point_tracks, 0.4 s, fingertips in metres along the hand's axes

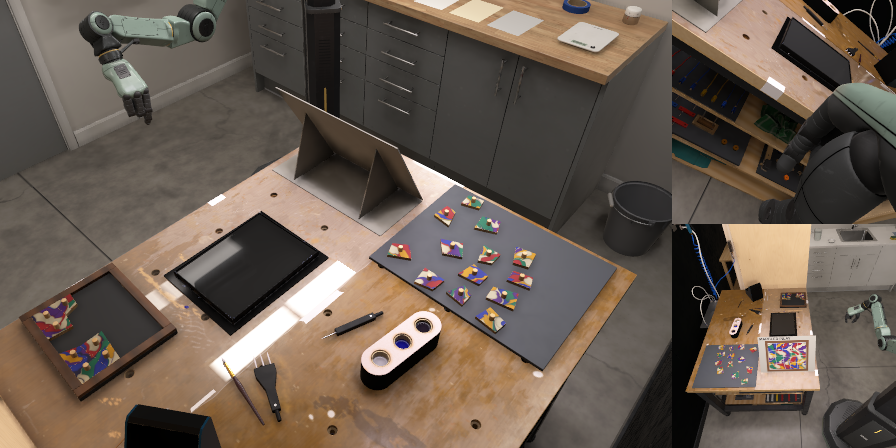R -570 -320 1607, 0 72 69, 65 53 -55, 17, tips 19 31 149, 20 82 150, 8 52 89, -13 48 80. Base. Camera 1027, 0 -72 -69
0: (131.3, 77.4, 1.524)
1: (138.9, 111.7, 1.617)
2: (144.5, 117.0, 1.597)
3 thumb: (0.019, 0.031, 0.149)
4 index: (0.020, 0.082, 0.150)
5 middle: (0.008, 0.052, 0.089)
6 ring: (-0.013, 0.048, 0.080)
base: (0.000, 0.000, 0.000)

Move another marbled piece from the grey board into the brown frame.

0: (131.3, 77.7, 1.524)
1: (138.9, 112.0, 1.617)
2: (144.5, 117.2, 1.597)
5 middle: (0.008, 0.052, 0.090)
6 ring: (-0.013, 0.048, 0.079)
base: (-0.118, 0.010, -0.169)
